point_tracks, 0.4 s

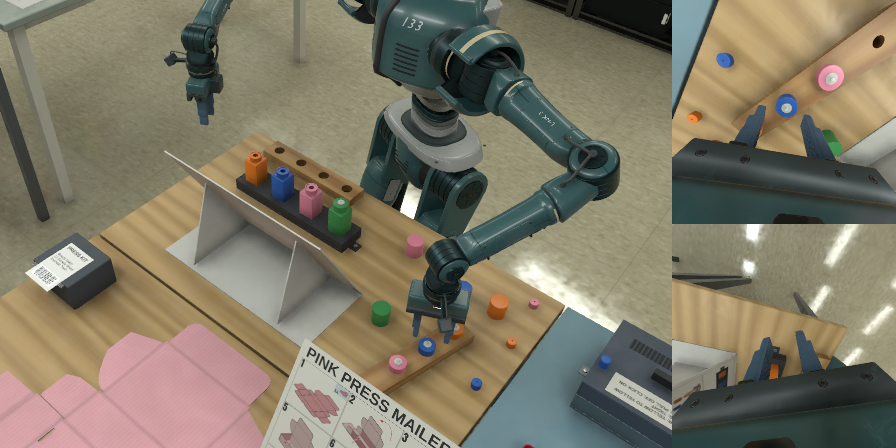R -318 -269 1761, -3 72 69, 19 -67 71, 33. L 187 213 1398, -3 71 70, -97 -19 15, 50. Base. Camera 2050, 4 -71 -70
0: (201.2, 71.6, 1.678)
1: (202.5, 120.1, 1.742)
2: (209.3, 107.9, 1.780)
10: (439.2, 292.2, 1.314)
11: (413.2, 328.0, 1.403)
12: (448.6, 335.7, 1.392)
base: (0.000, 0.000, 0.000)

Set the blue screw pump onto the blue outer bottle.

10: (434.8, 301.3, 1.331)
11: (409.4, 336.1, 1.420)
12: (444.4, 343.9, 1.409)
